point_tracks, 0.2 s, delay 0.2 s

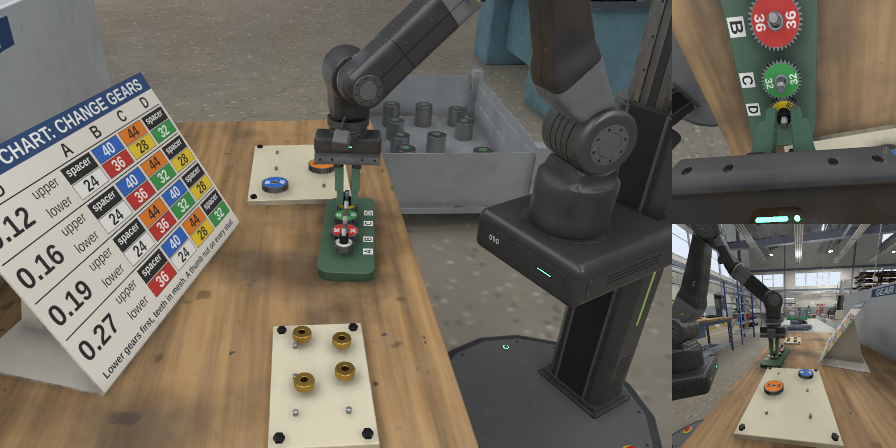R 20 -48 1033, 0 86 51, -100 -3 4, 14. Camera 529, 0 -86 -50
0: (347.1, 132.8, 0.973)
1: (355.9, 196.5, 1.033)
2: (336.7, 196.0, 1.034)

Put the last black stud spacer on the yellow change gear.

0: (347.2, 133.0, 0.973)
1: (360.1, 196.8, 1.033)
2: (332.6, 196.1, 1.035)
